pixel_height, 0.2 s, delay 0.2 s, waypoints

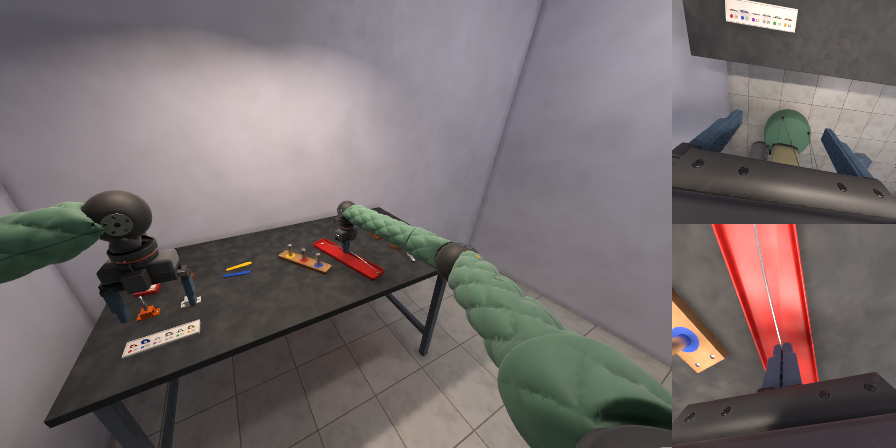R 51 598 930, 0 100 0, 71 0 71, 1. L -369 369 355, 0 100 0, 93 0 37, 110. Camera 647, 0 44 90, 100 0 0

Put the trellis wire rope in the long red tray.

R345255021500500500499 L159306278
